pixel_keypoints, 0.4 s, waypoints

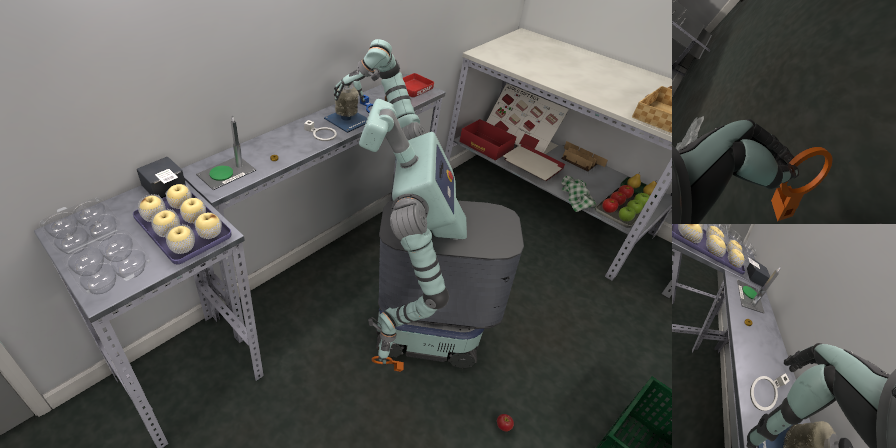R 51 -465 1838, -1 74 67, -99 -12 12, 81, tips 13 -10 103, 18 89 104, 3 90 105. L 192 551 2056, 4 54 84, 16 -84 52, 1, tips 12 -32 104, 16 -46 105, 3 -46 106. Base. Camera 1947, 1 -74 -67

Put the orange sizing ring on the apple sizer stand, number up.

R514264498 L543666459544677461544681465t501481492i500513494m501508496 B500500500
